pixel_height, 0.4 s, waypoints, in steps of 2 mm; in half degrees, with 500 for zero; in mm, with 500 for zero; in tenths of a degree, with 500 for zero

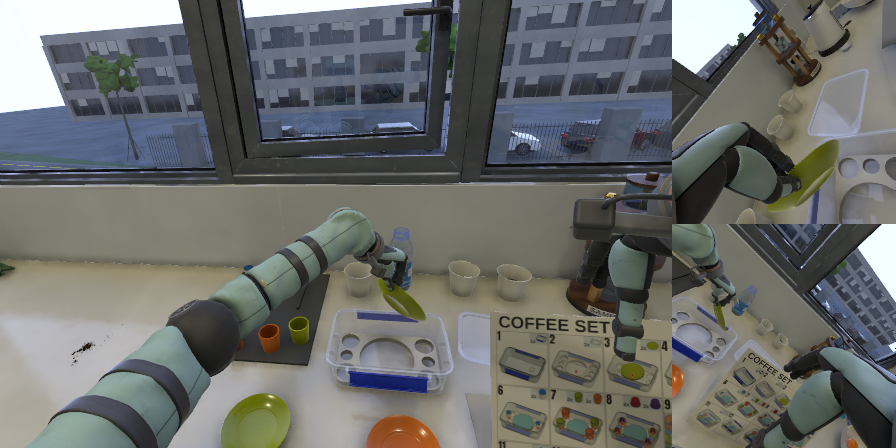R 237 208 230, 0 100 0, 38 0 93, 81, tips 13 -10 103, 18 89 104, 3 90 105. L 105 424 565, 7 100 5, -81 9 -59, 0, tips 12 -32 104, 17 -42 105, 3 -42 104. Base. Camera 1393, -2 43 90, 100 5 0

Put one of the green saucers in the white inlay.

R604306593 L393289478500500500500t502492497i500505497m501504497 B500500500
